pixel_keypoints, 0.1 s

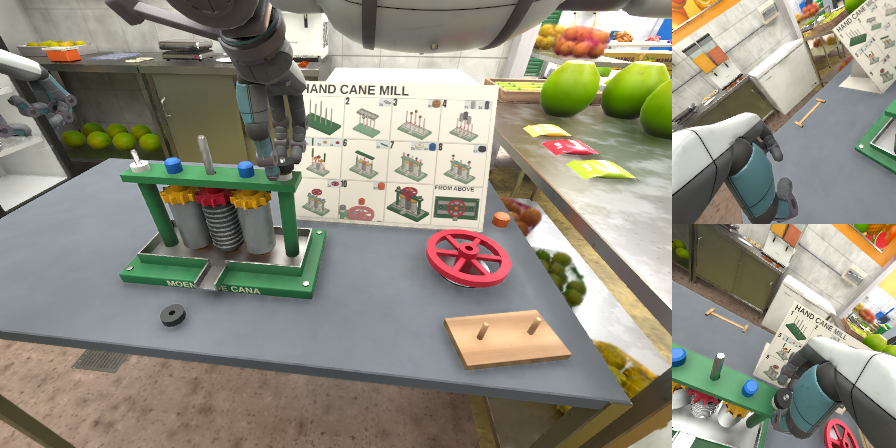R -84 -99 445, 0 81 59, 26 -57 78, 41, tips 20 28 153, 33 89 155, 9 89 155. L -539 -169 543, 0 81 59, -38 54 -75, 17, tips 25 -32 134, 25 -84 136, 9 -54 93. Base. Head 8 36. Camera 396, 0 -81 -59

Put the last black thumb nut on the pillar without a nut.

R433268500436412504450391496t501502500i500497500m500498500 L165250500195367496221356504t500500500i500499500m500500499 B500500500 E501500
